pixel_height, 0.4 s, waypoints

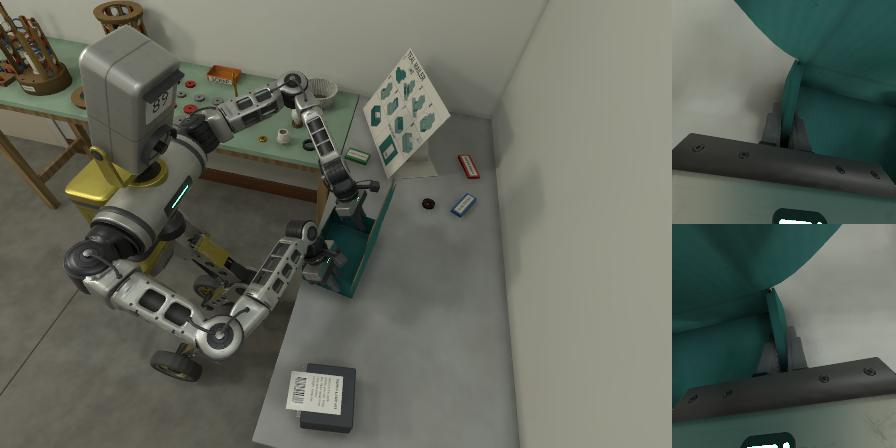R 64 867 468, 46 87 -19, -38 0 -93, 9. L 145 867 678, 46 87 -17, -37 1 -93, 9. Base. Camera 907, 6 79 61, 100 -7 0

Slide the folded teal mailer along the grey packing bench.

R328316039501500500498 L357249040500501500498 B500500500
